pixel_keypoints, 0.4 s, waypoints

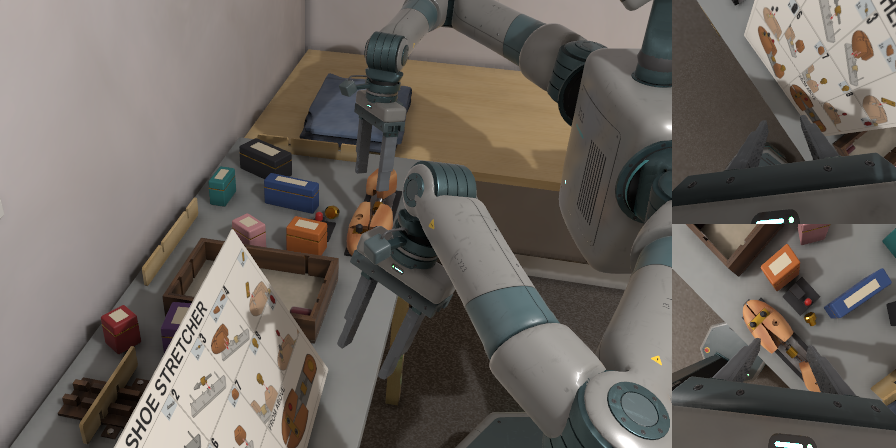R 75 -100 1572, -9 90 43, -42 -43 80, 86. L 42 174 1027, -31 82 48, -76 -52 39, 60. Base. Camera 905, 2 -83 -55

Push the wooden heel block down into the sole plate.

R545331516539427519541395522 L561588500 B500500500
